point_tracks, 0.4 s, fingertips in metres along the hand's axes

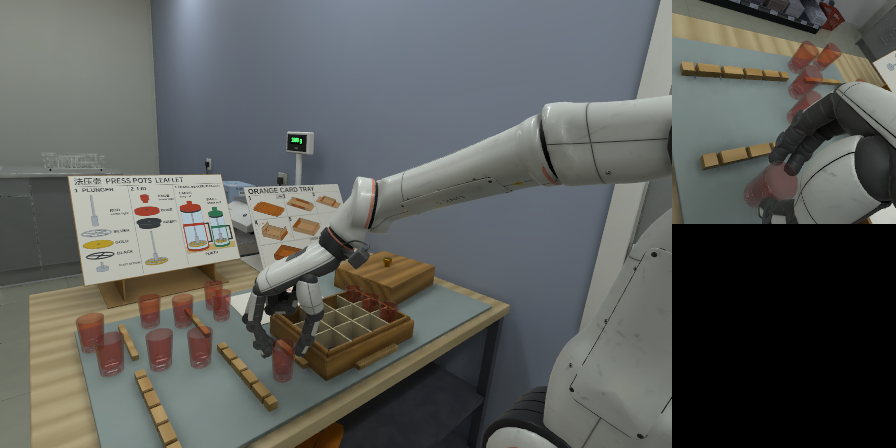R -92 214 613, -6 97 23, -100 -7 6, 36, tips 22 38 177, 34 95 178, 9 96 178, -14 58 92, -30 56 83. Base. Camera 1278, 6 -97 -23
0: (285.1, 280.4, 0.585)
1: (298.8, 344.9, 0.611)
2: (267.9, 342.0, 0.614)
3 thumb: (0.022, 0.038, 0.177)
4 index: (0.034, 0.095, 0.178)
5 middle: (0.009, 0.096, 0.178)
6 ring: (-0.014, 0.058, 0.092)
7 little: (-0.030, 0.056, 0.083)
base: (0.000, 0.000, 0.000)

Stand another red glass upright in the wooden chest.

0: (290.5, 254.6, 0.580)
1: (299.7, 320.3, 0.606)
2: (277.2, 318.3, 0.609)
3 thumb: (0.022, 0.052, 0.174)
4 index: (0.033, 0.088, 0.176)
5 middle: (0.008, 0.088, 0.176)
6 ring: (-0.014, 0.057, 0.085)
7 little: (-0.029, 0.057, 0.077)
